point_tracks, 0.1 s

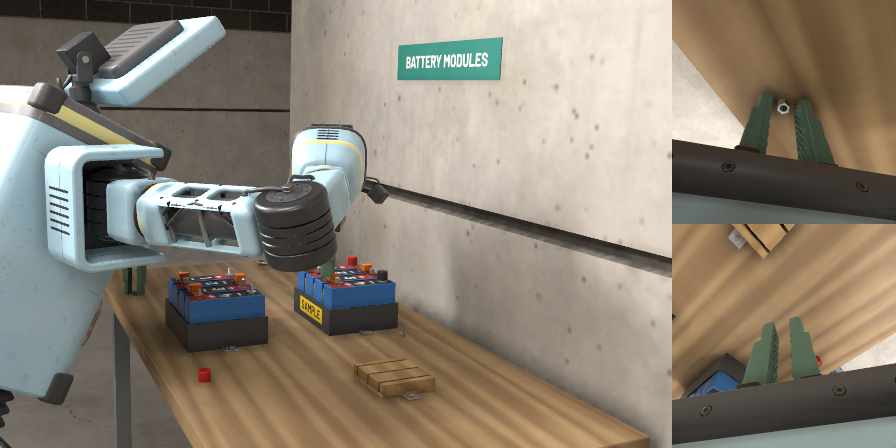R -13 75 1294, -3 99 17, -9 17 -98, 13. L -478 155 1825, -3 98 17, 96 8 -27, 23. Base. Camera 495, 3 -98 -17
0: (329.0, 196.9, 1.274)
1: (328.1, 265.4, 1.310)
2: (326.1, 269.7, 1.278)
10: (132.9, 238.8, 1.805)
11: (141.7, 289.3, 1.820)
12: (125.7, 287.5, 1.831)
base: (0.000, 0.000, 0.000)

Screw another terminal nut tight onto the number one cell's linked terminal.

10: (132.9, 238.8, 1.805)
11: (141.6, 289.3, 1.820)
12: (125.7, 287.4, 1.831)
